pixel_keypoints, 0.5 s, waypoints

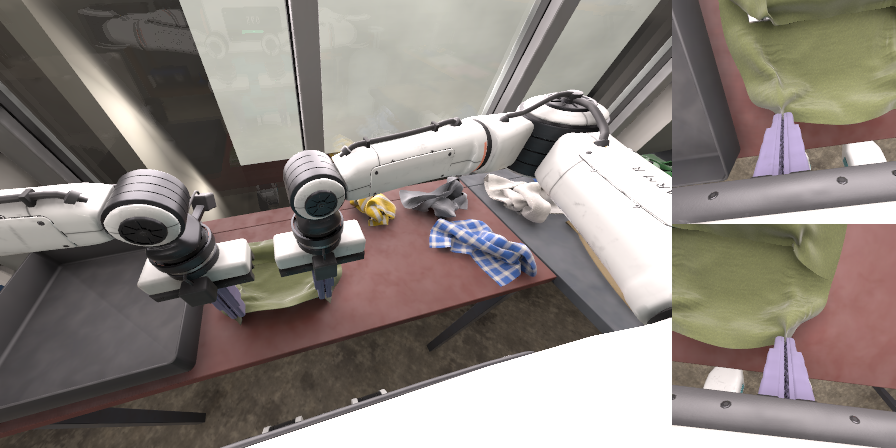R -23 131 444, 1 68 74, 97 -19 16, 2. L -185 159 417, 1 68 74, 97 -19 16, 2. Base. Head -14 49. Camera 1277, 0 -66 -75

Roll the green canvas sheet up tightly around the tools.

R474465514475538500484535498 L363490519396559500387563503 B500500500
